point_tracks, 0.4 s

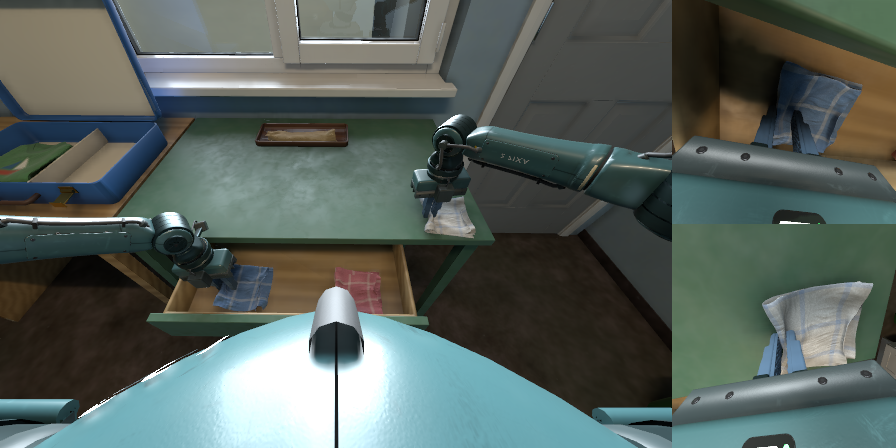R 238 -31 607, 8 64 76, 100 -7 -4, 9. L -269 150 590, 13 64 76, 99 -10 -9, 22. Base. Head 0 50. Camera 1210, 0 -65 -76
0: (441.0, 173.0, 0.515)
1: (422.9, 211.3, 0.608)
2: (434.6, 210.5, 0.606)
10: (198.3, 258.2, 0.499)
11: (234.0, 283.3, 0.588)
12: (217.9, 284.6, 0.592)
base: (0.000, 0.000, 0.000)
head: (0.001, 0.869)

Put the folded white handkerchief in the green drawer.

0: (449.7, 162.5, 0.495)
1: (430.2, 203.7, 0.587)
2: (438.7, 203.2, 0.586)
10: (192.8, 256.0, 0.492)
11: (228.6, 281.9, 0.582)
12: (212.1, 283.1, 0.585)
